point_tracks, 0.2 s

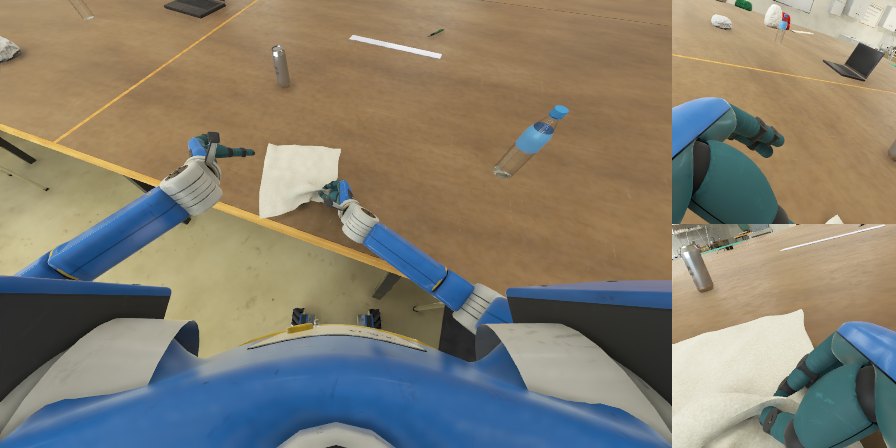R -43 -101 720, -74 -6 67, 45 -78 43, 0, tips 19 42 120, 18 56 122, 6 44 65. L -266 -199 567, 39 -44 81, 90 39 -22, 96, tips 15 12 123, 21 -106 124, 4 -106 125. Base. Head 1 61. Camera 1370, 0 -48 -88
0: (350.9, 190.2, 0.640)
1: (320.0, 193.9, 0.716)
2: (323.0, 189.4, 0.724)
3: (0.019, 0.042, 0.120)
4: (0.018, 0.056, 0.122)
5: (0.006, 0.044, 0.065)
10: (185.8, 152.8, 0.469)
11: (248.4, 151.5, 0.554)
12: (212.0, 137.1, 0.579)
13: (0.015, 0.012, 0.123)
14: (0.021, -0.106, 0.124)
15: (0.004, -0.106, 0.125)
base: (0.000, 0.000, 0.000)
head: (0.011, 1.067)

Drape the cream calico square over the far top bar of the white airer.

0: (351.0, 192.7, 0.648)
1: (320.7, 196.7, 0.726)
2: (323.7, 192.3, 0.734)
3: (0.019, 0.061, 0.111)
4: (0.021, 0.033, 0.111)
5: (0.006, 0.045, 0.063)
10: (186.1, 152.7, 0.471)
11: (248.5, 151.5, 0.555)
12: (212.2, 137.2, 0.581)
